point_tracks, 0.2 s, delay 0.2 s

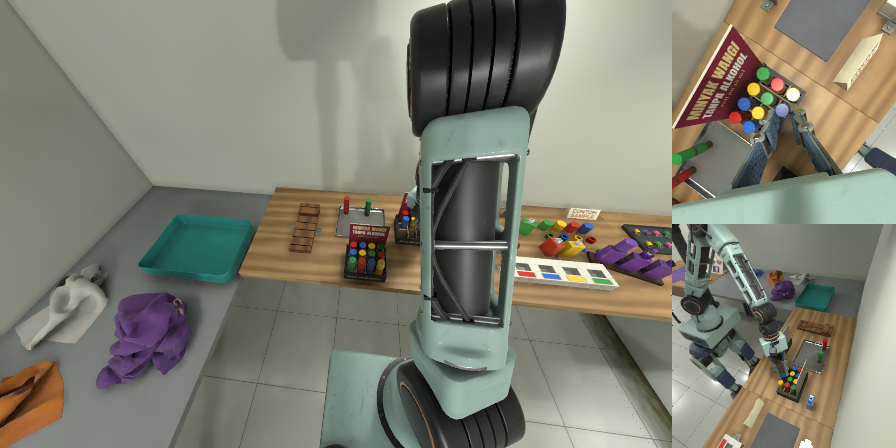R 293 6 754, 26 44 86, 67 56 -49, 21. Base. Camera 679, 0 -65 -76
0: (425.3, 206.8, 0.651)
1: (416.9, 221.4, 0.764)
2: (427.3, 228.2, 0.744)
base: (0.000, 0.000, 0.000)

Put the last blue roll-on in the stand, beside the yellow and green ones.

0: (423.9, 210.0, 0.659)
1: (416.6, 224.3, 0.771)
2: (425.3, 230.2, 0.754)
